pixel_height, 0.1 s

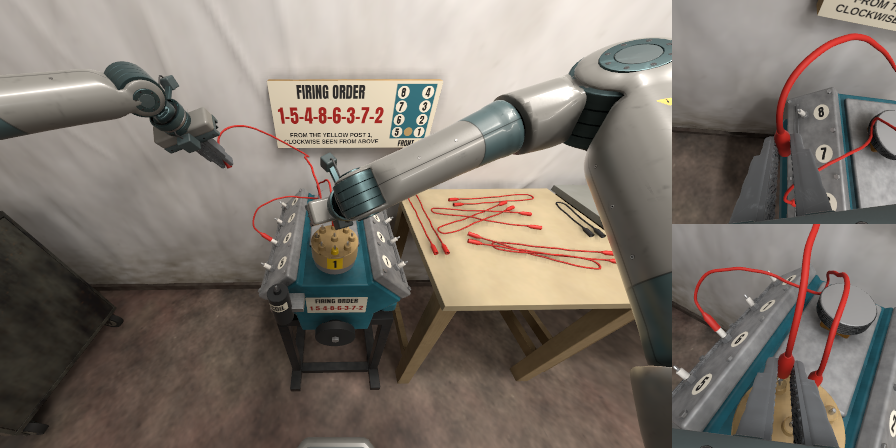R -34 383 483, -28 70 66, 92 -1 40, 14. L -320 290 620, 15 80 58, 95 -29 15, 14. Base. Head 0 40. Camera 575, 0 65 76, 100 0 0

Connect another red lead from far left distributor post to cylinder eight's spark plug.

R323220175500500500486 L224160285500500500486 B500500500 E500500
